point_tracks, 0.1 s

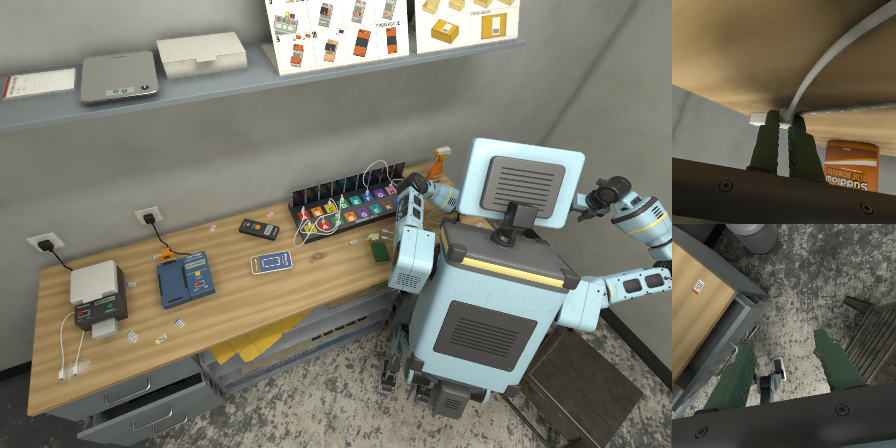R 900 -28 1280, -1 40 92, 96 25 -9, 56. L 601 -112 1684, 21 -15 97, -94 -29 16, 10. Base. Camera 2036, 6 -62 -78
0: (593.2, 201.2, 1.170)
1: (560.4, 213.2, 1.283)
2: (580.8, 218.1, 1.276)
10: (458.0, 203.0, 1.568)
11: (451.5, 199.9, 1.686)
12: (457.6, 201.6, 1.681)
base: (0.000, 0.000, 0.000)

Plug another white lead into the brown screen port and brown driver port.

0: (593.2, 201.3, 1.169)
1: (560.4, 213.2, 1.283)
2: (580.8, 218.1, 1.276)
10: (460.5, 197.6, 1.539)
11: (454.8, 195.8, 1.657)
12: (459.0, 196.7, 1.653)
